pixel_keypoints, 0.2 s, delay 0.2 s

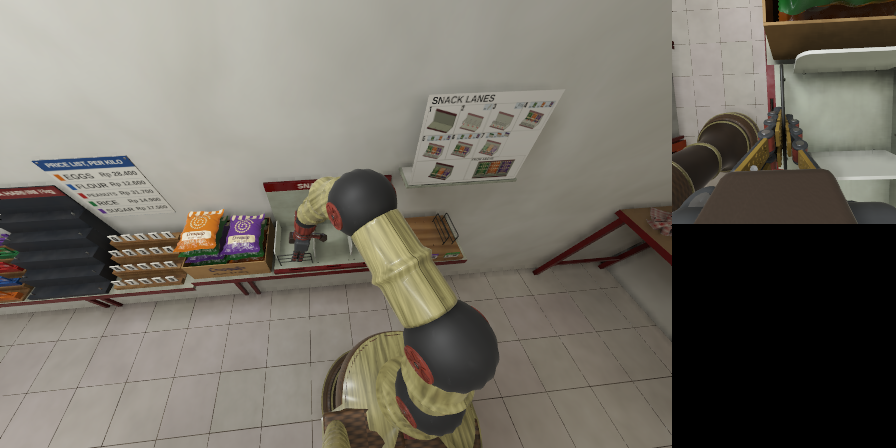R -167 143 959, -26 61 75, -10 -79 60, 3. Base. Head -6 53. Camera 1789, 0 -60 -80

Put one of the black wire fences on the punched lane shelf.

R465526509461551512461547504
